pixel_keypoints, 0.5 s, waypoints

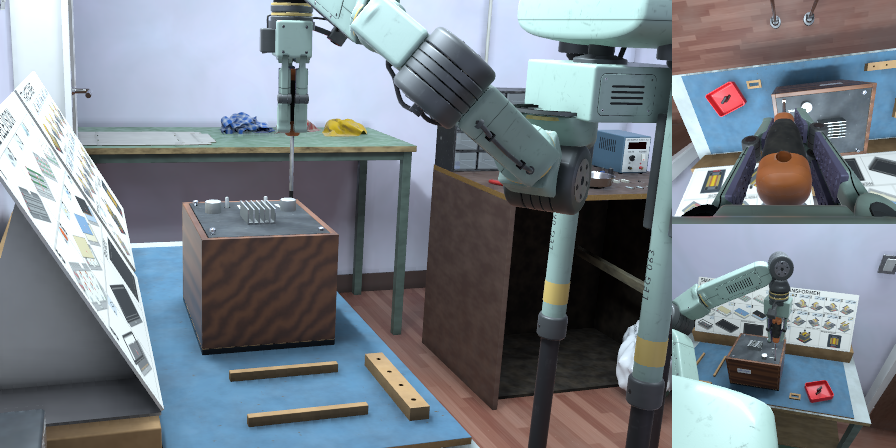R -70 -162 1246, -3 97 24, 18 24 -95, 28. Base. Camera 441, 4 -97 -24

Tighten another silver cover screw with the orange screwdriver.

R456218499450336485459338511 B500500500
